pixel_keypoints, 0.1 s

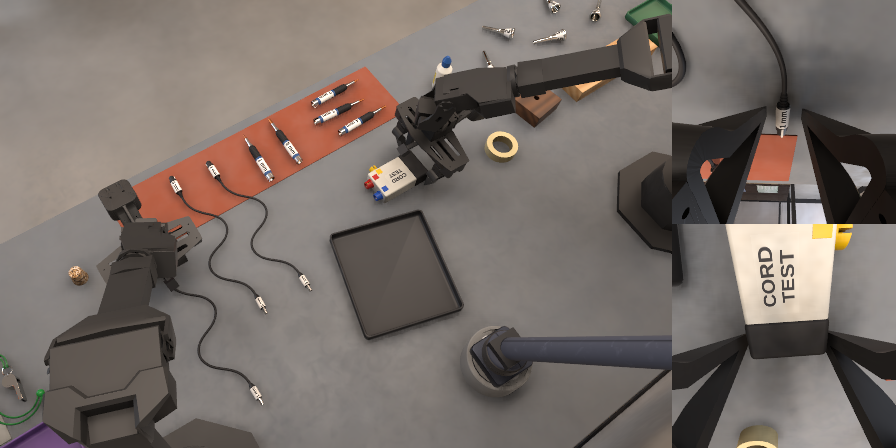R 148 -105 1094, -9 44 89, -56 -77 32, 66. L -290 69 985, -19 25 95, -82 48 -29, 32. Camera 936, 5 -45 -89

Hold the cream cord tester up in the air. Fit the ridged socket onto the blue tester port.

L315538500307574500336550500
